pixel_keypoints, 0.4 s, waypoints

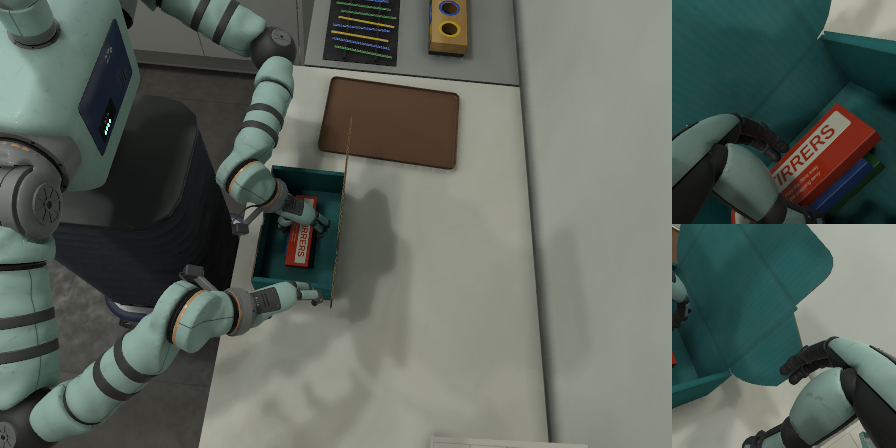R -74 131 774, 17 35 92, 93 -37 -3, 65, tips 13 0 105, 18 78 105, 3 78 105. L -69 14 975, -3 42 91, -99 -11 1, 61, tips 13 -2 105, 18 -76 105, 4 -76 106. Base. Camera 941, 3 -42 -91

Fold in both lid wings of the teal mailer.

R432595500t500500500i500500500 L461455463442494467486501467t499500500i500501500m499500500 B500500500
